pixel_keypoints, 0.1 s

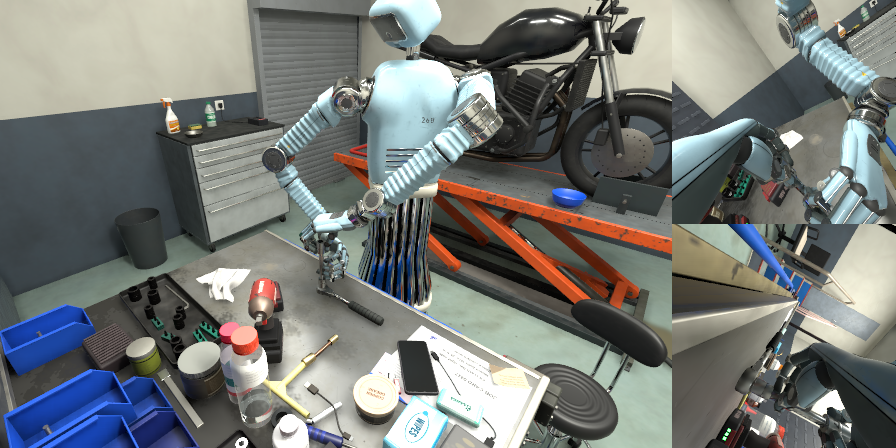R -36 153 1077, -65 52 -56, 75 29 -60, 7, tips 14 74 126, 26 97 127, 6 98 127, -11 99 122, -27 94 106. L -42 67 1029, -4 85 52, 95 18 -23, 14, tips 16 -74 127, 24 -104 127, 6 -107 127, -11 -99 123, -28 -101 106. Camera 702, -1 -89 -46

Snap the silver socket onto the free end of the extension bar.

R511539500485570497490573503t502524489i497484494m500491497r500497499l500500500 L486484503488536505483534501t502476490i498518494m500514497r500500500l500500500
